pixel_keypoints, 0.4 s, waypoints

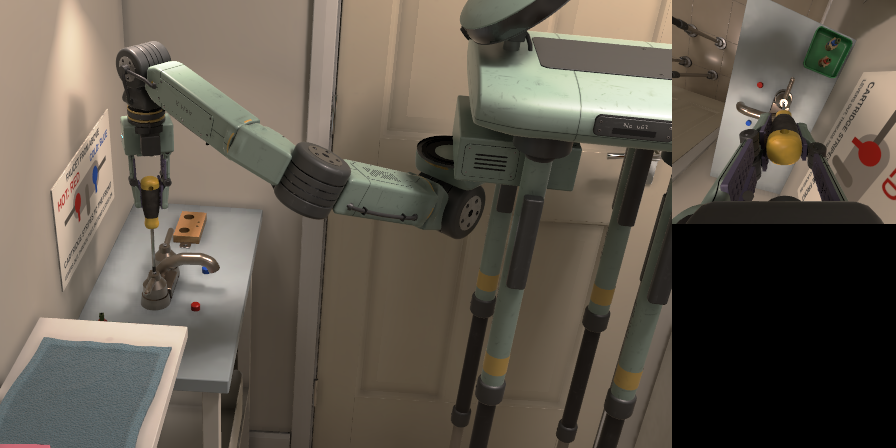R -335 -51 1515, -7 87 49, -94 11 -32, 31. Camera 954, 6 -87 -49

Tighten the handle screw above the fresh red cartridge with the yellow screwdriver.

R311367502323463491306453513
